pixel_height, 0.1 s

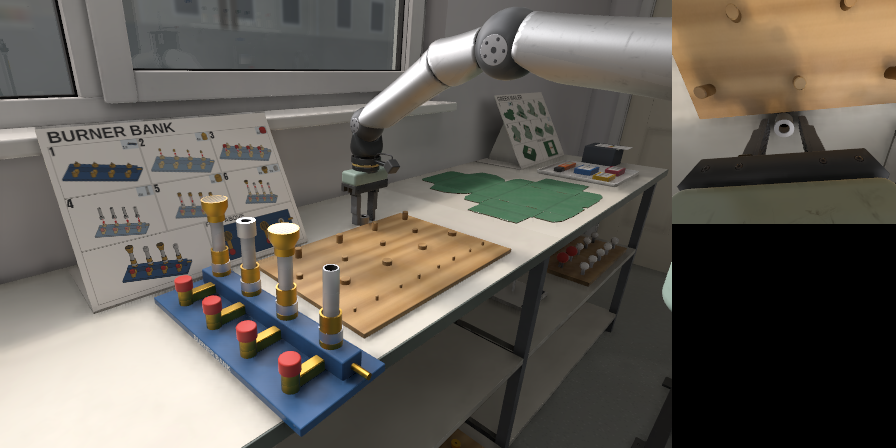R 70 340 926, 0 100 0, -75 0 -67, 41. Base. Camera 358, 0 36 93, 100 -1 0

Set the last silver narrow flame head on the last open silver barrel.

R363218015500500500500 B500500500
